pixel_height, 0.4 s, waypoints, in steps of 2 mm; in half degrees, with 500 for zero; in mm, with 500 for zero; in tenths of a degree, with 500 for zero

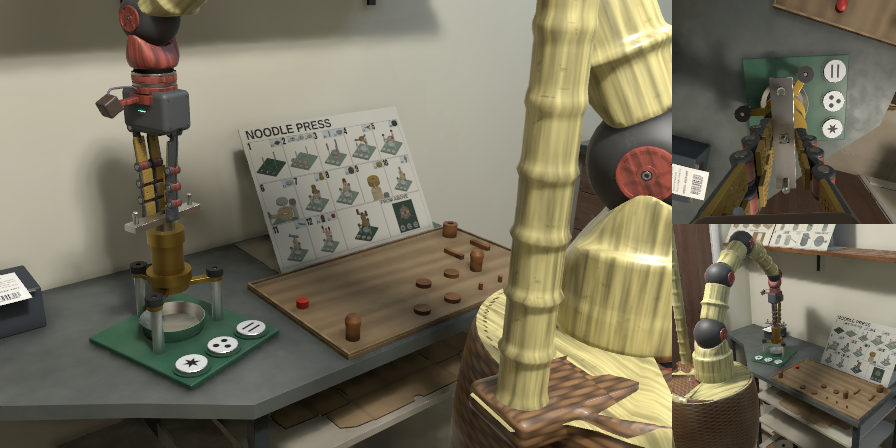R -261 346 986, -1 100 0, 82 1 -57, 24. Base. Camera 1372, 0 35 94, 100 -1 0

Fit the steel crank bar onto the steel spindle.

R162205513500500500518 B500500500
